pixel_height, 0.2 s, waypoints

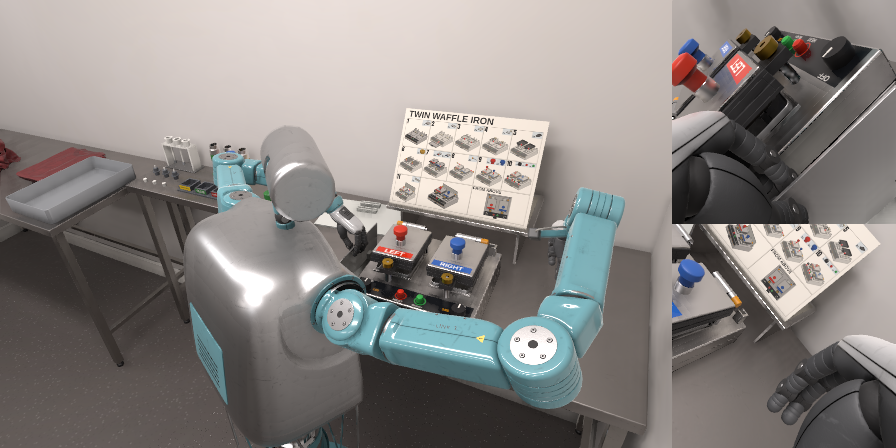R 393 620 749, 0 100 0, 27 0 96, 34, tips 15 22 125, 23 71 126, 6 71 125. L -17 821 1131, 6 100 -4, -83 7 55, 0, tips 16 -42 123, 24 -53 125, 6 -52 125. Base. Camera 909, -5 54 84, 100 9 0

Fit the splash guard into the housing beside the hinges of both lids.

R557266290500500500501t500500500m500500500 L353244107t509451463i494525485m497526481 B500500500
